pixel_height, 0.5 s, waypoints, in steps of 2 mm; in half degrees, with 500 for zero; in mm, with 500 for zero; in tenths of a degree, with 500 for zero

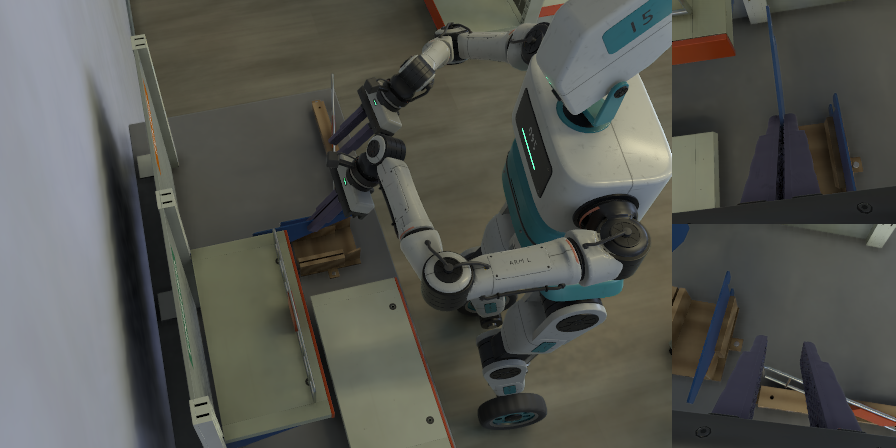R 35 1358 1039, -63 76 -19, -28 1 96, 34. L -17 1369 839, -55 83 -14, -26 -1 97, 2. Base. Camera 2341, 2 85 52, 100 -2 0

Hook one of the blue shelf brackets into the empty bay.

R351197461501503500500 L265226510499498501498 B500500500
